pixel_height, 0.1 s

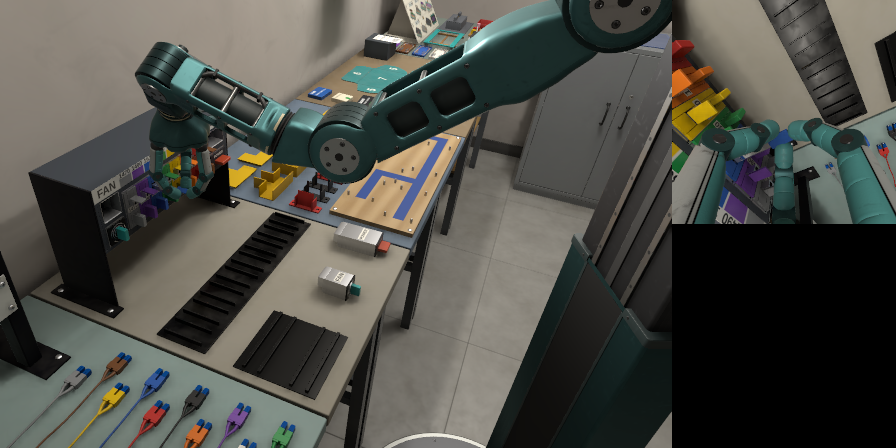R -232 482 763, -4 100 1, 11 2 -99, 12, tips 0 -14 153, 12 7 152, -13 8 153. Base. Camera 684, 4 58 82, 100 -7 0

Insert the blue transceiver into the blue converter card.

R182186203500500500488t500507497i499498499m506493496
